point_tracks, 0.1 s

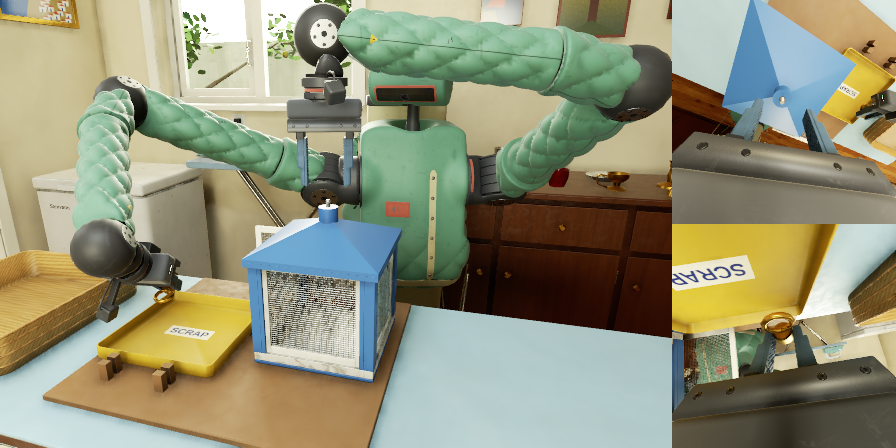R -321 114 871, 12 38 92, -99 -3 14, 25. L -16 -74 725, 1 95 30, -100 0 4, 56. Camera 455, -1 -95 -30
0: (133.9, 264.6, 0.760)
1: (178.0, 283.5, 0.868)
2: (155.6, 282.4, 0.874)
10: (323.5, 98.5, 0.689)
11: (301.0, 176.6, 0.727)
12: (348.8, 176.6, 0.724)

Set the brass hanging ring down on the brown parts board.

0: (135.3, 264.3, 0.761)
1: (172.2, 283.1, 0.870)
2: (162.4, 282.3, 0.873)
10: (323.8, 98.2, 0.689)
11: (301.2, 176.4, 0.727)
12: (349.1, 176.4, 0.724)
